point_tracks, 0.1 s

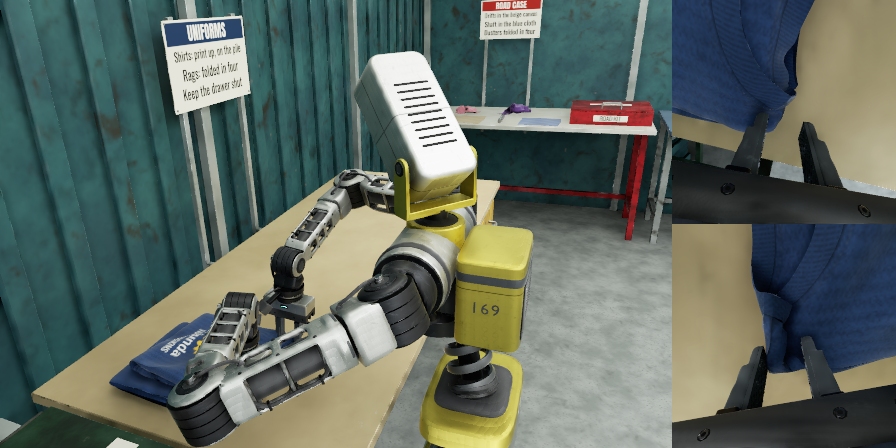R -110 275 1281, -2 91 41, -92 -18 35, 34. L -189 352 1108, -3 92 40, 91 19 -36, 32. Base. Camera 1620, -5 -93 -37
0: (288.0, 295.2, 1.232)
1: (298.7, 341.5, 1.272)
2: (278.6, 335.6, 1.291)
10: (241.1, 345.9, 1.060)
11: (254.1, 397.9, 1.099)
12: (232.6, 390.3, 1.118)
base: (0.000, 0.000, 0.000)

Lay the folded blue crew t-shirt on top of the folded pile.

0: (291.9, 296.2, 1.229)
1: (304.1, 342.8, 1.266)
2: (283.9, 337.6, 1.286)
10: (244.3, 347.1, 1.057)
11: (259.6, 399.3, 1.094)
12: (238.0, 392.7, 1.113)
